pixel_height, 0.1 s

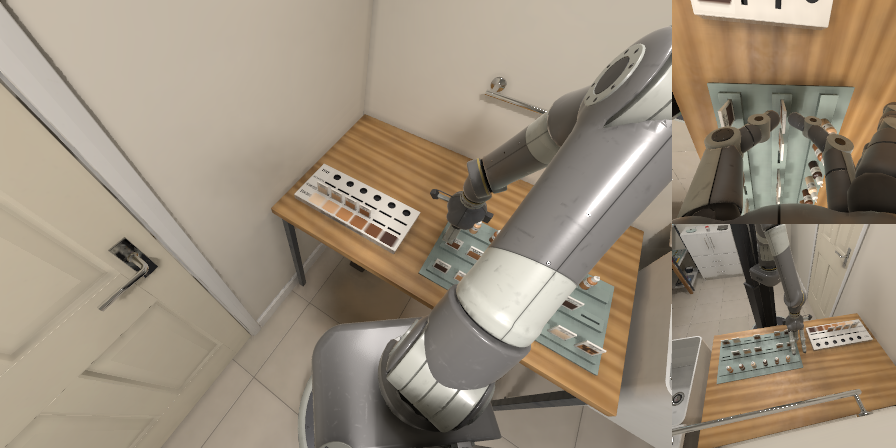R 358 787 491, 6 99 10, 56 -11 82, 10, tips 0 -18 176, 30 125 157, 0 16 178, -30 125 157. Base. Camera 894, 0 84 55, 100 0 0

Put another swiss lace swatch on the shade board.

R458233103500500500500t500500500i500500500m500500500r500500500 B500500500
